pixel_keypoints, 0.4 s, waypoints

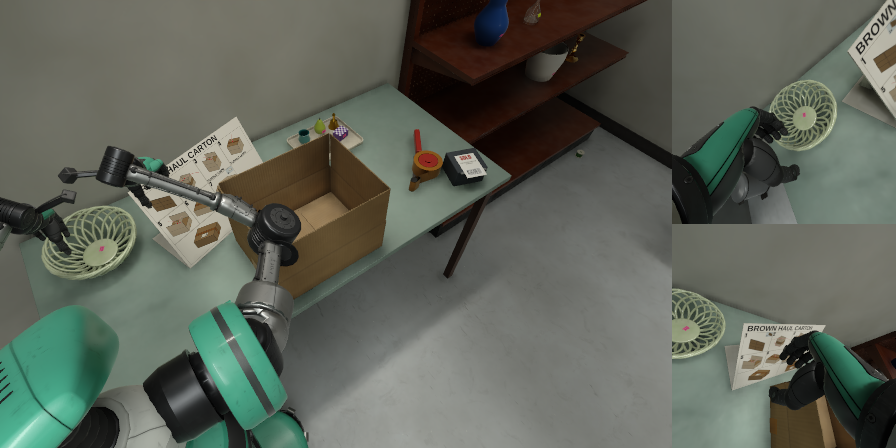R -455 -74 970, -2 59 81, -18 -79 58, 46, tips 15 17 124, 21 78 125, 4 78 125, -13 79 121, -27 81 110. L -679 44 997, 7 69 72, 55 58 -60, 51, tips 15 -14 124, 21 -79 125, 4 -80 125, -12 -81 121, -28 -82 109. Base. Camera 1104, 1 -60 -80

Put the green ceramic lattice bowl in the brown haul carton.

R294400499313467502315441497t500500500i500500500m500500500r500500500l500500500 L236523650260574642257552634t500500500i500500500m500500500r500499500l500500500 B500500500
